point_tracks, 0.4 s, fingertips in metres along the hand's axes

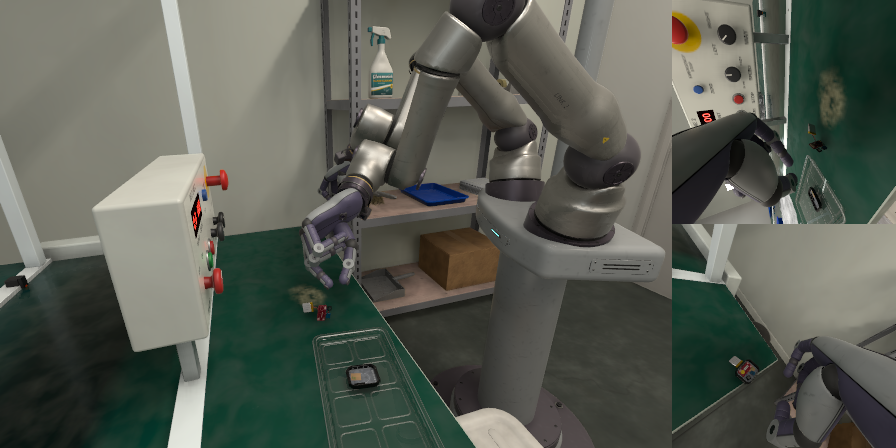R 14 -40 896, 9 92 37, -63 -24 74, 13, tips 17 26 114, 25 76 114, 5 36 98, -11 30 88. L -2 85 531, 20 83 -52, 98 -13 15, 0, tips 18 -37 135, 24 -63 136, 5 -32 82, -11 -29 73. Camera 348, -3 -94 -35
0: (336.3, 163.7, 0.851)
1: (344.2, 209.3, 0.884)
2: (336.3, 206.8, 0.908)
3 thumb: (0.017, 0.026, 0.114)
4 index: (0.025, 0.076, 0.114)
5 middle: (0.005, 0.036, 0.098)
6 ring: (-0.011, 0.030, 0.088)
10: (320.7, 215.0, 0.594)
11: (339.9, 275.7, 0.533)
12: (327.6, 277.7, 0.530)
13 thumb: (0.018, -0.037, 0.135)
14 index: (0.024, -0.063, 0.136)
15 middle: (0.005, -0.032, 0.082)
16 ring: (-0.011, -0.029, 0.073)

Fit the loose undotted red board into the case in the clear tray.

0: (336.3, 163.7, 0.851)
1: (344.2, 209.3, 0.883)
2: (336.3, 206.7, 0.908)
3 thumb: (0.017, 0.027, 0.114)
10: (328.7, 219.8, 0.600)
11: (340.7, 282.7, 0.539)
12: (328.4, 283.1, 0.536)
13 thumb: (0.016, -0.038, 0.137)
14 index: (0.024, -0.065, 0.138)
15 middle: (0.005, -0.036, 0.098)
16 ring: (-0.011, -0.031, 0.088)
